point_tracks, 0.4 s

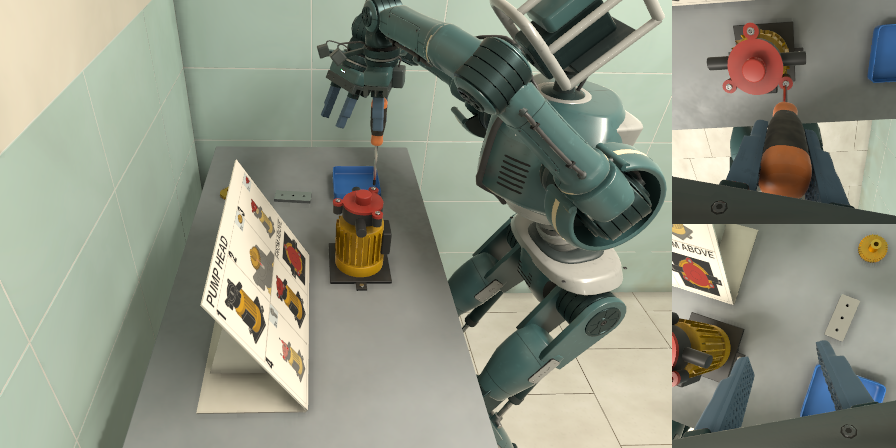R -5 -250 1228, -37 86 36, -53 -51 67, 56. L 89 -211 1066, 2 81 59, 25 -57 78, 29. Base. Camera 808, 3 -80 -59
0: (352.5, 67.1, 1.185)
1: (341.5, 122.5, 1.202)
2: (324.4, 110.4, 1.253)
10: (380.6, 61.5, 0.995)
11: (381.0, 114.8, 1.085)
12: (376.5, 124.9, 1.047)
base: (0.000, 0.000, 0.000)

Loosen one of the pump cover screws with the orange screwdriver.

0: (352.4, 67.2, 1.185)
1: (341.5, 122.6, 1.202)
2: (324.4, 110.5, 1.253)
10: (382.4, 60.9, 0.998)
11: (383.0, 119.3, 1.068)
12: (374.0, 120.4, 1.063)
